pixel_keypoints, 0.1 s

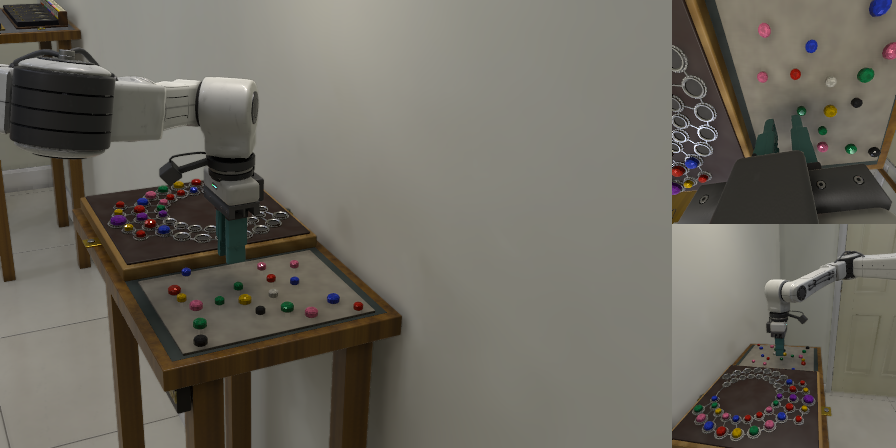R -156 40 1265, -4 91 41, 50 37 -78, 20. Base. Camera 600, 4 -92 -40

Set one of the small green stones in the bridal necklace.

R405448493400553493411569492 B500500500
